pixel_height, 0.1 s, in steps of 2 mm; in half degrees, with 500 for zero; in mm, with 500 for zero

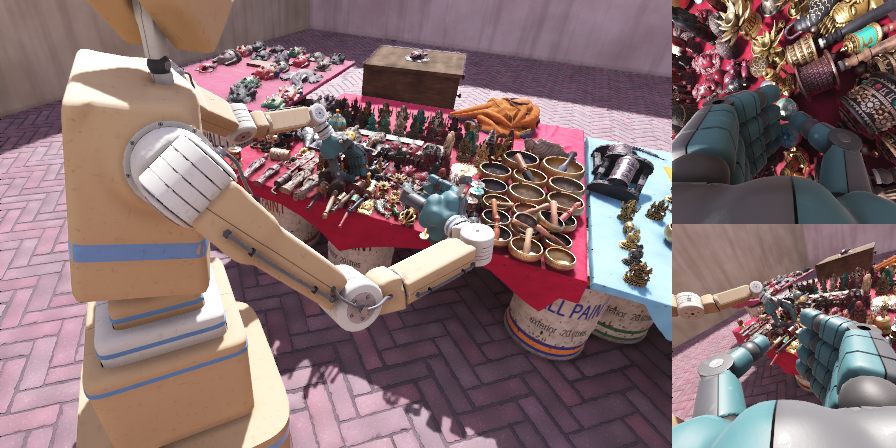R 247 557 957, -31 7 95, 91 33 27, 42, tips 0 -36 180, 43 32 183, 14 32 183, -14 32 183, -43 32 183. L 98 741 1403, 60 79 -14, -68 40 -62, 13, tips 0 23 179, 43 -16 183, 14 -16 183, -14 -16 183, -43 -16 183. Camera 1207, 2 57 82, 100 -4 0

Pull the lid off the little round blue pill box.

R418192325500500500499t500500500i500500500m500500500r500500500l500500500 L354169240500500500487t500494499i500503499m500503499r500503499l500504498
